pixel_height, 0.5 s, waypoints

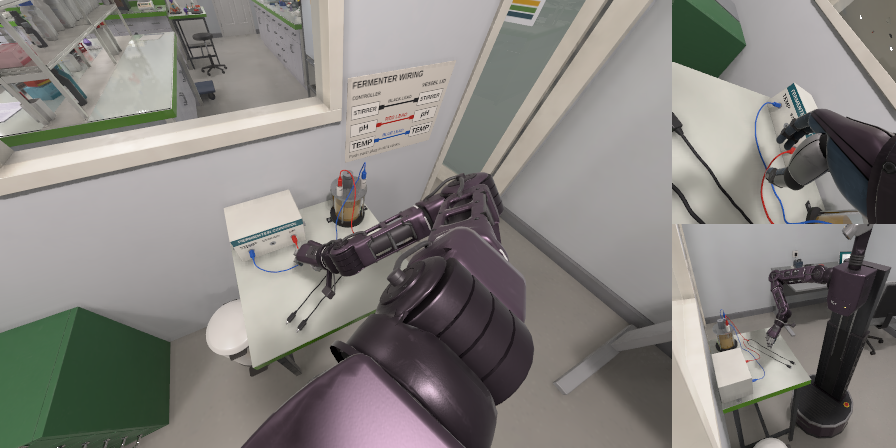R -78 572 316, -5 97 24, -90 -15 40, 34, tips 13 16 104, 20 63 106, 5 62 105, -9 34 55, -18 33 50. Base. Head -48 51. Camera 703, 0 77 63, 100 0 0

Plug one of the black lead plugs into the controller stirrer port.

R293301070456518508501t500500500i500500500m500500500r500500500l500500500 B500500500 E501500
